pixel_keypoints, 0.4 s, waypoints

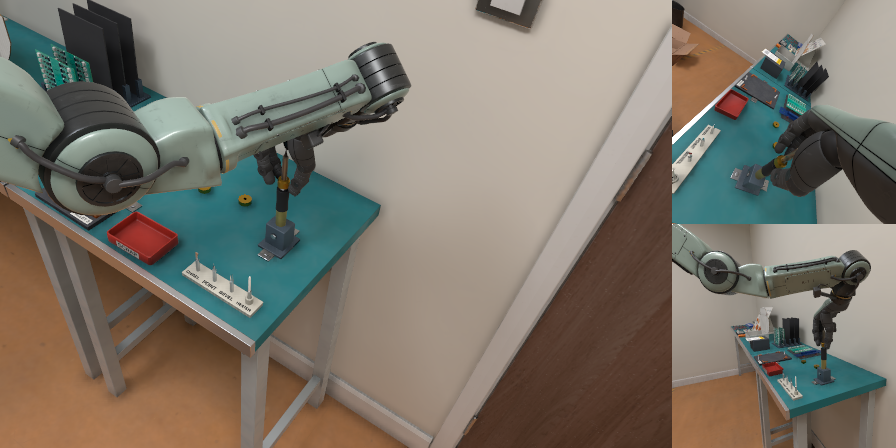R -83 -73 861, -13 72 69, -74 -53 42, 25, tips 19 34 149, 31 78 150, 8 78 150, -13 48 77. Camera 702, 13 -72 -69

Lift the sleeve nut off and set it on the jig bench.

R452336499450443495444419504t500501500i499500500m500499500r500500502
